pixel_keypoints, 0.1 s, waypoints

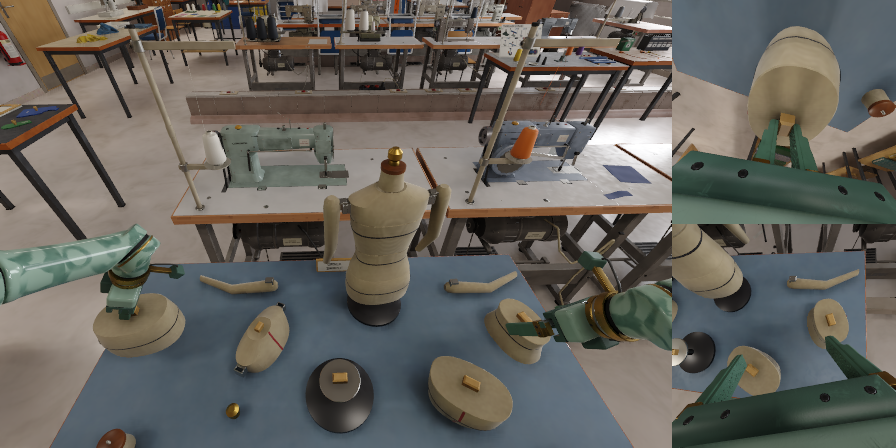R 385 181 561, -17 34 93, 95 -20 24, 110. L -472 193 670, -44 71 55, 19 67 -72, 18. Base. Head -2 41. Camera 768, 0 -75 -66

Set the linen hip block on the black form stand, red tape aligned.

R765638498673657499728628499 L297576490295638490295627470 B500500500 E496504
